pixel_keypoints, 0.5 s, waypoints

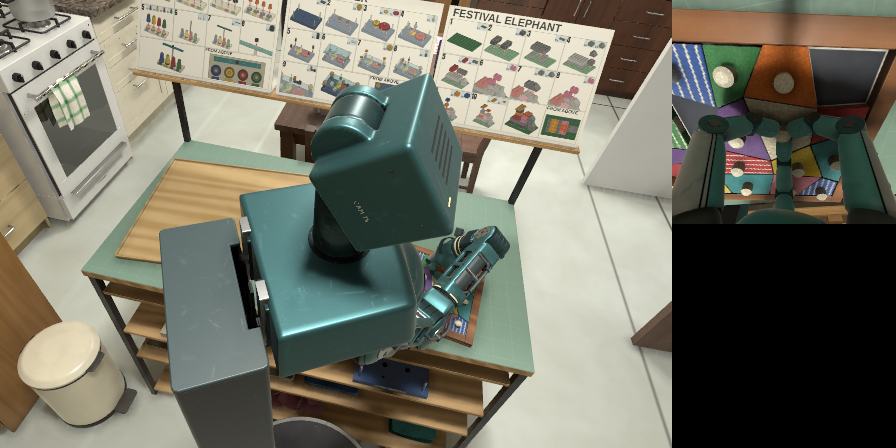R 296 165 1204, -8 70 71, 64 58 -50, 11, tips 0 -15 136, 11 6 136, -12 7 136. Base. Camera 965, 8 -70 -71

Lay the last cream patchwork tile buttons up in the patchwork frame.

R616545501598579503611594498t500494500i504503500m496503500 B500500500
